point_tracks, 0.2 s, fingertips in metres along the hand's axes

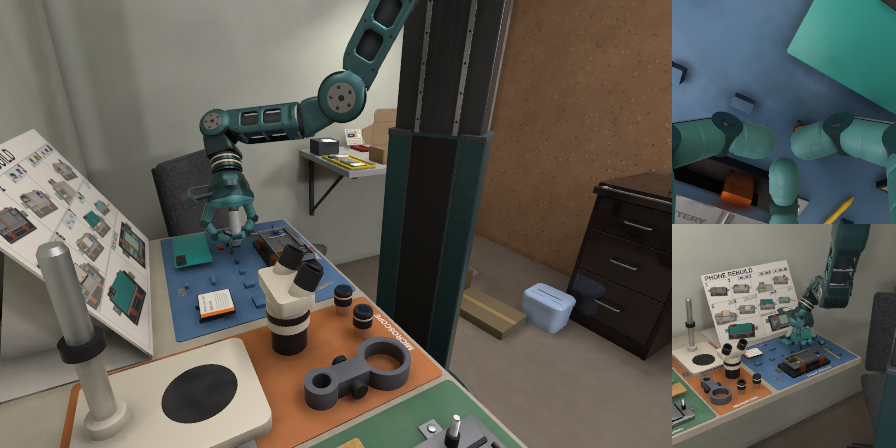R -222 43 744, -4 93 36, -42 -34 84, 12, tips 0 -15 136, 12 7 137, -12 7 136. Base. Camera 1160, 2 -92 -38
0: (228.4, 189.0, 0.701)
1: (233.4, 245.9, 0.730)
2: (230.9, 240.0, 0.758)
3 thumb: (0.000, -0.015, 0.136)
4 index: (0.012, 0.007, 0.137)
5 middle: (-0.012, 0.007, 0.136)
base: (0.000, 0.000, 0.000)

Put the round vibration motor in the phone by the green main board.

0: (224.8, 193.4, 0.709)
1: (231.8, 249.1, 0.741)
2: (228.6, 243.1, 0.768)
3 thumb: (0.000, -0.015, 0.137)
4 index: (0.012, 0.008, 0.137)
5 middle: (-0.013, 0.007, 0.136)
